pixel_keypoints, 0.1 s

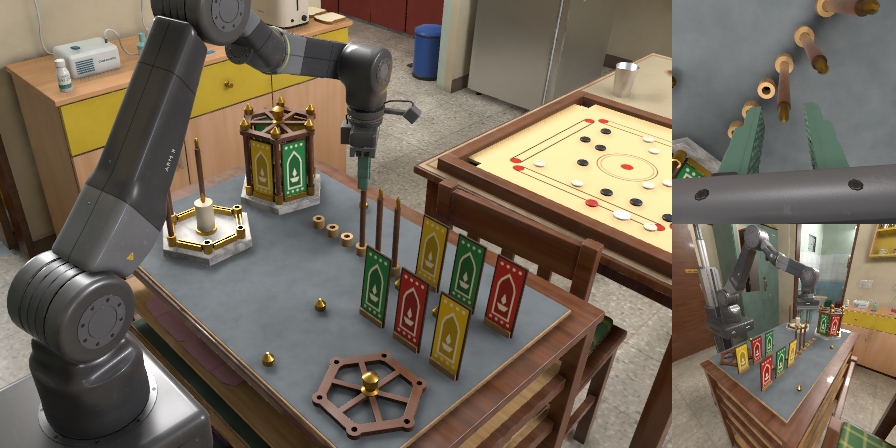R 55 -90 1291, 0 83 55, -13 55 -83, 31. Base. Camera 830, 0 -83 -55

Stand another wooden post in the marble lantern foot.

R528369514 B500500500
